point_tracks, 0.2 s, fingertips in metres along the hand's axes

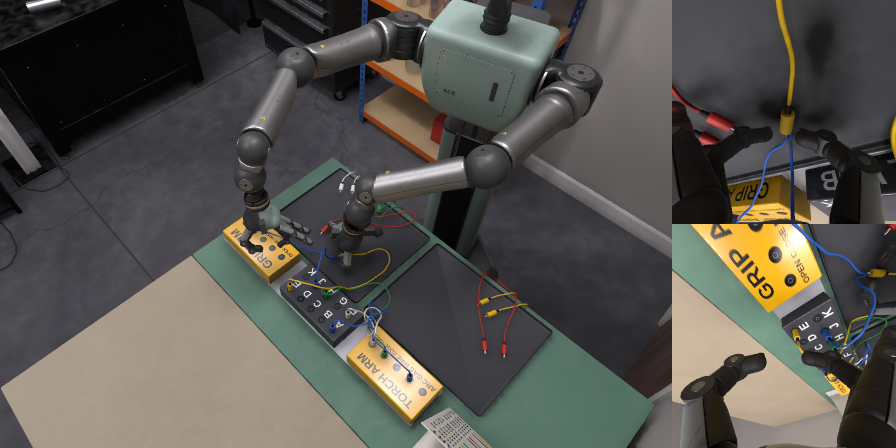R -170 65 1317, 13 75 65, 97 -23 8, 36, tips 0 -28 128, 23 103 129, 0 26 131, -23 102 129. L 15 91 1490, -20 54 82, 10 84 -53, 23, tips 0 21 129, 23 -103 129, 0 -19 131, -23 -103 129. Base. Camera 1271, -1 -59 -81
0: (259.7, 212.6, 1.239)
1: (259.4, 250.3, 1.315)
2: (280.5, 245.3, 1.319)
3 thumb: (0.000, -0.028, 0.128)
4 index: (0.023, 0.103, 0.129)
5 middle: (0.000, 0.026, 0.131)
6 ring: (-0.023, 0.102, 0.129)
10: (349.3, 232.4, 1.391)
11: (340.8, 260.1, 1.478)
12: (339.2, 247.4, 1.501)
13 thumb: (0.000, 0.021, 0.129)
14 index: (0.023, -0.103, 0.129)
15 middle: (0.000, -0.019, 0.131)
16 ring: (-0.023, -0.103, 0.129)
base: (0.000, 0.000, 0.000)

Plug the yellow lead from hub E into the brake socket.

0: (259.5, 212.5, 1.240)
1: (259.2, 250.3, 1.315)
2: (280.4, 245.2, 1.320)
3 thumb: (0.000, -0.028, 0.129)
10: (348.9, 235.1, 1.402)
11: (340.6, 262.5, 1.489)
12: (339.0, 249.9, 1.511)
14 index: (0.023, -0.102, 0.130)
15 middle: (0.000, -0.020, 0.131)
16 ring: (-0.023, -0.102, 0.130)
